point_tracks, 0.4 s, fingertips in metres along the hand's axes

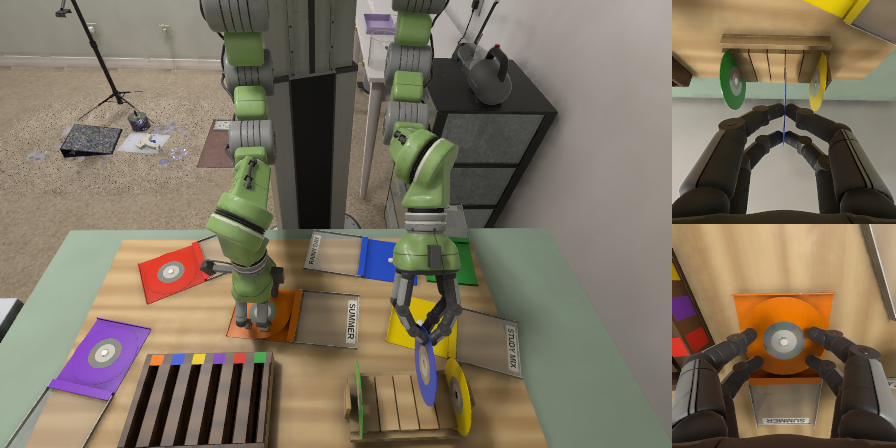R -147 164 690, -4 67 75, 7 -74 67, 55, tips 19 -37 146, 18 34 146, -18 33 146, -18 -34 146. L 133 161 521, 0 100 6, 100 -1 5, 0, tips 18 7 146, 18 -6 146, -18 -7 146, -18 7 146. Base. Camera 662, 4 -67 -75
0: (252.3, 271.8, 0.600)
1: (256.6, 323.3, 0.665)
2: (264.7, 289.3, 0.715)
3 thumb: (0.019, -0.037, 0.146)
4 index: (0.018, 0.034, 0.146)
5 middle: (-0.018, 0.033, 0.146)
6 ring: (-0.018, -0.034, 0.146)
10: (424.2, 250.5, 0.515)
11: (430.0, 329.8, 0.522)
12: (416.8, 330.1, 0.521)
13 thumb: (0.018, 0.007, 0.146)
14 index: (0.018, -0.006, 0.146)
15 middle: (-0.018, -0.007, 0.146)
16 ring: (-0.018, 0.007, 0.146)
base: (0.000, 0.000, 0.000)

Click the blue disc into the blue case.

0: (252.8, 272.8, 0.603)
1: (256.7, 324.7, 0.667)
2: (265.4, 289.5, 0.719)
3 thumb: (0.019, -0.037, 0.147)
4 index: (0.018, 0.037, 0.146)
5 middle: (-0.018, 0.037, 0.146)
6 ring: (-0.018, -0.037, 0.146)
10: (427.2, 238.9, 0.523)
11: (432.2, 317.9, 0.527)
12: (419.4, 318.1, 0.525)
13 thumb: (0.018, -0.002, 0.142)
14 index: (0.018, 0.006, 0.141)
15 middle: (-0.018, 0.005, 0.140)
16 ring: (-0.018, -0.006, 0.140)
